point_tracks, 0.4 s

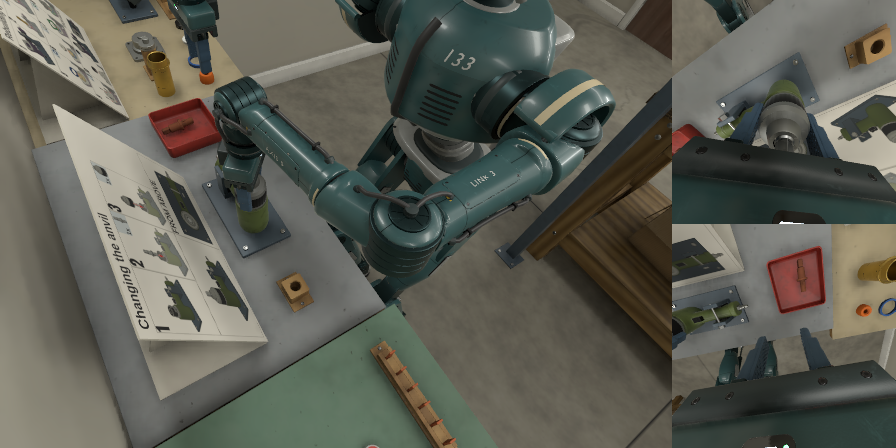R -266 -324 791, -12 54 83, -54 -74 40, 45. L -159 -62 758, -11 54 84, -16 82 -55, 57. Base. Camera 737, 11 -54 -83
0: (187.4, -4.6, 0.691)
1: (205.7, 67.0, 0.778)
2: (192.2, 47.9, 0.804)
10: (244.9, 145.2, 0.657)
11: (244.3, 206.4, 0.737)
12: (255.6, 174.6, 0.779)
base: (0.000, 0.000, 0.000)

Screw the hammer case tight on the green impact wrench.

0: (187.3, -4.5, 0.691)
1: (205.7, 67.1, 0.778)
2: (192.1, 48.0, 0.804)
10: (244.3, 145.4, 0.657)
11: (242.6, 209.9, 0.732)
12: (256.1, 171.8, 0.783)
